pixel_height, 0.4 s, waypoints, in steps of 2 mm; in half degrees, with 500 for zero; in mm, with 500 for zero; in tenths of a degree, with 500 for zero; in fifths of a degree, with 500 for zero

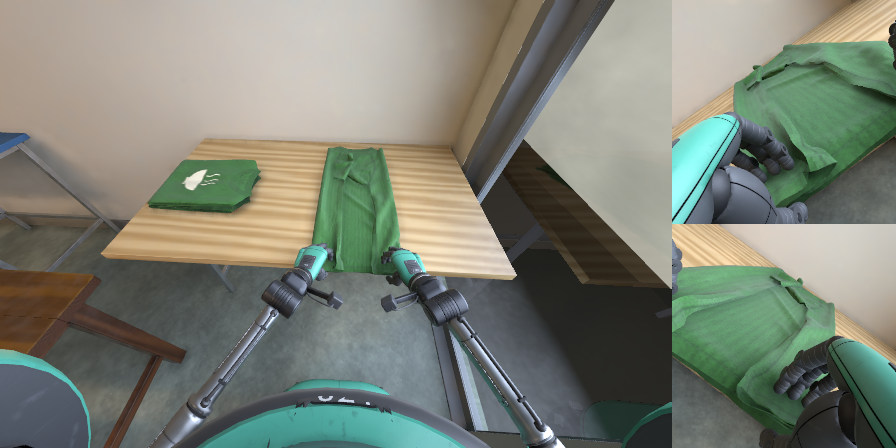R 147 569 327, -18 92 35, -11 -37 92, 35, tips 15 22 124, 21 71 125, 4 74 125, -13 72 121, -27 74 109. L -30 570 339, 21 92 34, -21 38 -90, 33, tips 15 -25 125, 21 -71 126, 4 -75 126, -13 -72 122, -28 -74 109. Base. Head 3 46. Camera 1378, 0 75 66, 100 0 0

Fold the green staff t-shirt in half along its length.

R387270405500500500488t500505500i500492500m500492500r500494500l500492500 L325267405499500500486t500494500i500510500m500509499r500509500l500508500 B500500500
